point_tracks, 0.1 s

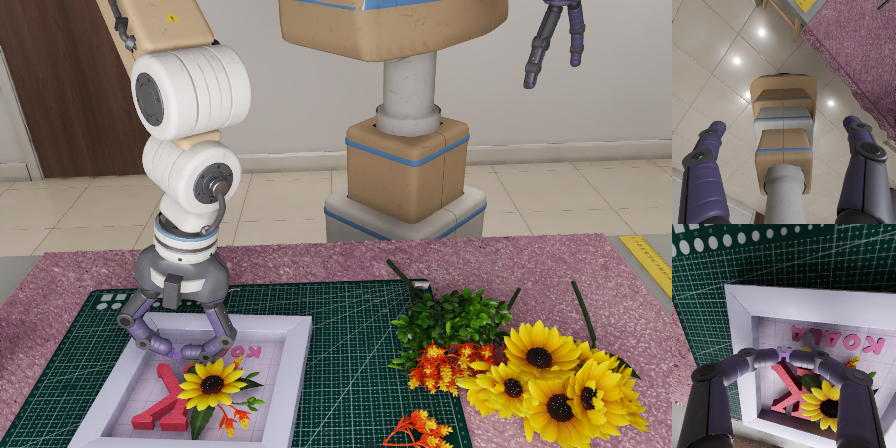R -177 146 620, -21 84 51, 98 22 4, 10, tips 0 -13 130, 0 13 130. L 331 -236 849, 3 86 51, -70 38 -60, 126, tips 0 75 146, 0 -74 147. Camera 1198, -3 -86 -50
0: (182.5, 268.4, 0.559)
1: (161.7, 352.1, 0.619)
2: (188.1, 357.6, 0.620)
3: (0.000, -0.013, 0.130)
4: (0.000, 0.013, 0.130)
10: (567.5, -18.8, 0.788)
11: (530.0, 77.9, 0.805)
12: (574.9, 57.1, 0.893)
13: (0.000, 0.075, 0.146)
14: (0.000, -0.074, 0.147)

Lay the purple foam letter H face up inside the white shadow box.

0: (182.7, 271.7, 0.561)
1: (166.3, 355.9, 0.621)
2: (184.1, 359.5, 0.622)
3: (0.000, -0.012, 0.130)
4: (0.000, 0.011, 0.130)
10: (567.5, -18.8, 0.788)
11: (529.9, 77.8, 0.805)
12: (574.8, 57.1, 0.893)
